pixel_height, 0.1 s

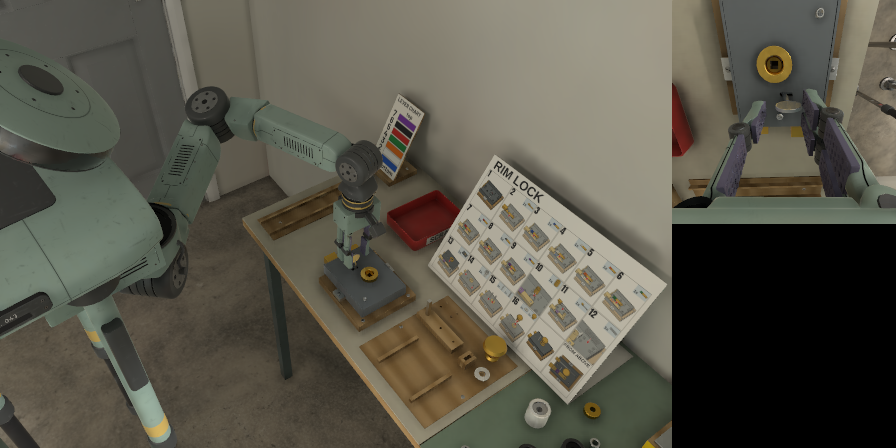R 28 1012 900, -2 100 -2, -84 -3 -55, 38. Base. Camera 1106, -1 72 70, 100 1 0

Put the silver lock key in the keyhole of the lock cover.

R354247106 B500500500
